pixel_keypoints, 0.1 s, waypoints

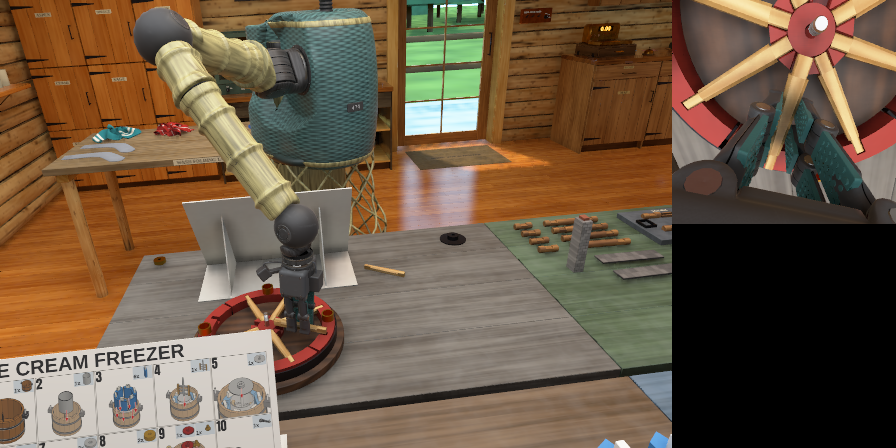R -77 211 1026, 0 90 44, 27 -42 86, 15. Base. Camera 696, -5 -90 -43

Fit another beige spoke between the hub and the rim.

R463577502462653504466641499 B500500500
